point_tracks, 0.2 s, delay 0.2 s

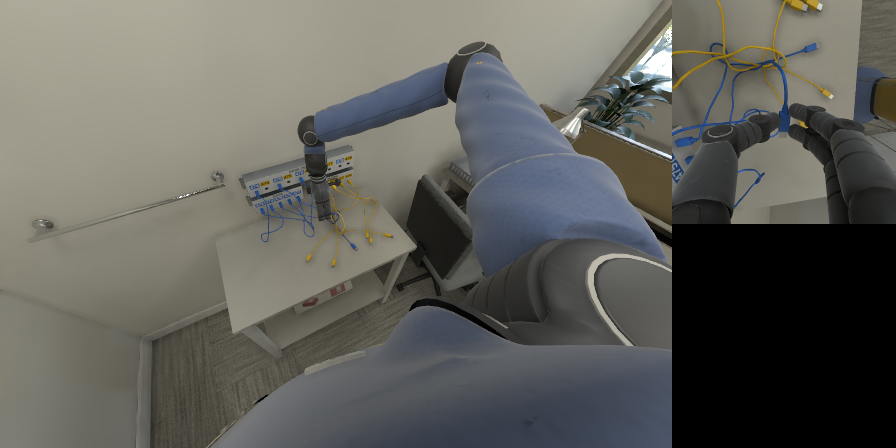R -56 -47 955, 5 66 75, 25 72 -65, 9, tips 0 -16 176, 15 15 178, -15 16 177. Base. Head -27 51. Camera 922, 0 -63 -78
0: (319.0, 190.2, 0.866)
1: (321.1, 209.6, 0.965)
2: (322.5, 214.3, 0.946)
3: (0.000, -0.016, 0.176)
4: (0.015, 0.015, 0.178)
5: (-0.015, 0.016, 0.177)
base: (0.000, 0.000, 0.000)
head: (-0.470, 0.889)

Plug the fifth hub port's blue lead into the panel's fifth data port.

0: (333.3, 168.6, 0.896)
1: (333.5, 190.7, 0.990)
2: (332.1, 193.4, 0.977)
3: (0.000, 0.000, 0.170)
4: (0.015, 0.000, 0.172)
5: (-0.015, 0.005, 0.173)
